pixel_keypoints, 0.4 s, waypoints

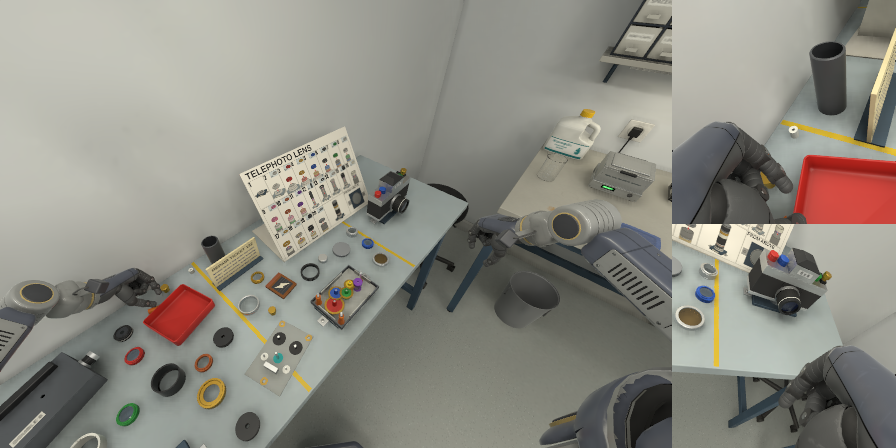R 346 69 651, 0 70 71, -28 -68 68, 25, tips 15 19 124, 15 74 126, 6 44 74, -10 41 66, -22 39 59. L -472 189 702, 38 63 68, 9 71 -70, 9, tips 15 -30 124, 16 -64 126, 6 -43 74, -10 -40 66, -21 -39 60. Base. Camera 701, 0 -71 -71

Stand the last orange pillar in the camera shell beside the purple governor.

R663487499649554496635530503t500500500i500500500m500500500r500500500l500500500 L285579520306627518314608526t500503500i500498500m500500500r500500500l501500500 B500500500
